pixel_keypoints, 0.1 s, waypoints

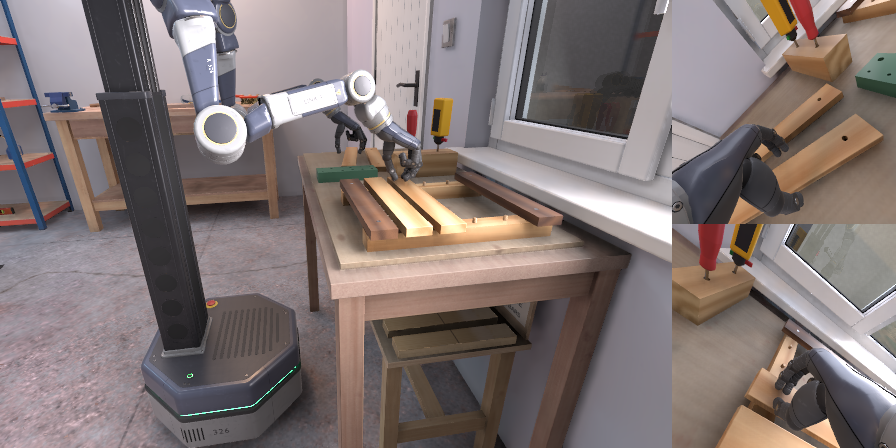R 158 -119 872, 3 91 42, 99 -9 12, 9, tips 15 34 123, 23 58 124, 6 58 124, -10 40 65, -21 39 58. L 50 -271 1294, 2 92 38, -100 -1 7, 60, tips 15 -9 125, 24 -84 125, 6 -84 126, -10 -40 66, -22 -39 60. Base. Camera 1065, -2 -92 -39

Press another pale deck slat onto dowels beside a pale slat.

R565362507559436507567435506t502516495i499494498m500494498r500500497l501501497 L513337500501388500525388500t500500500i500500500m500500500r500500500l500500500 B500500500
